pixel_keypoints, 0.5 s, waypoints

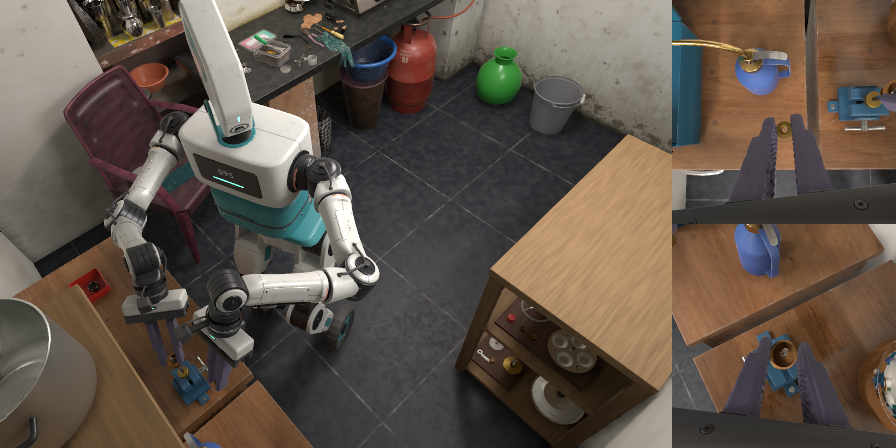R -381 311 1077, 10 92 38, -99 12 -3, 27. L -251 330 982, -21 81 55, -76 -49 43, 16. Base. Camera 2040, -5 -62 -79

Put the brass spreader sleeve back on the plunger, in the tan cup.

R324636506350698506324703506 L386674500378726497384734503 B501500500
